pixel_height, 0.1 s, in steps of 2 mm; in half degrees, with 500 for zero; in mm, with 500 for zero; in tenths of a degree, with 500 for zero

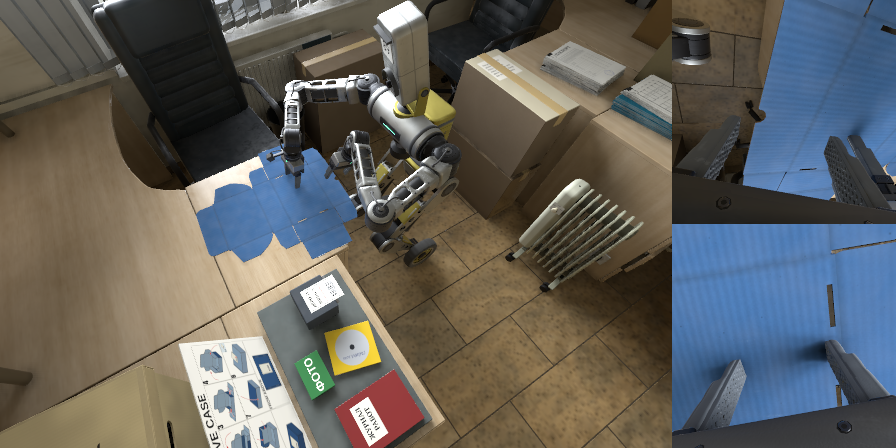R -215 1039 868, -14 99 -8, -52 0 85, 76. L -32 991 849, -40 91 9, -82 -31 -48, 80. Base. Camera 1806, -3 85 53, 100 4 0

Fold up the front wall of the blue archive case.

R292178379501500498500 L336172407500500500500 B500500500
